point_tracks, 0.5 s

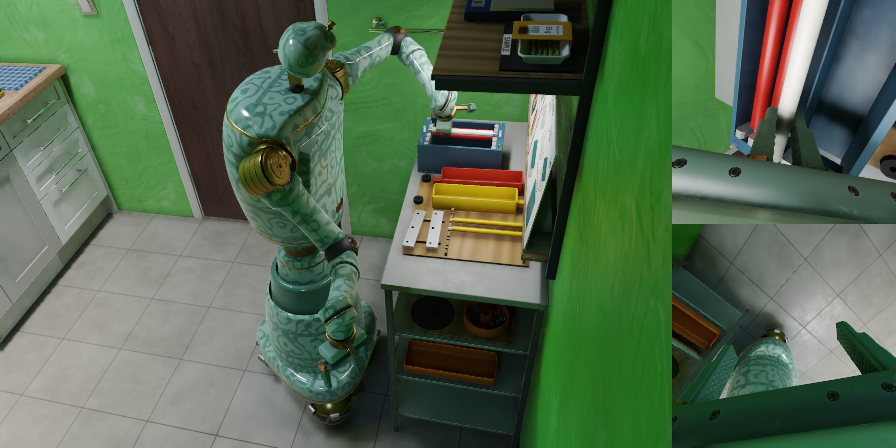R 26 365 1506, 10 75 65, -76 48 -44, 110. L 379 -320 2038, 23 30 93, -18 95 -27, 17. Base. Camera 1255, -10 -75 -65
0: (340.8, 338.2, 1.427)
1: (364.2, 353.0, 1.534)
2: (325.4, 383.5, 1.477)
10: (444.2, 112.5, 1.927)
11: (445.6, 134.0, 2.033)
12: (447.0, 124.3, 2.043)
base: (0.000, 0.000, 0.000)

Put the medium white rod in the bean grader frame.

10: (444.0, 120.2, 1.947)
11: (445.6, 140.1, 2.054)
12: (446.6, 133.0, 2.061)
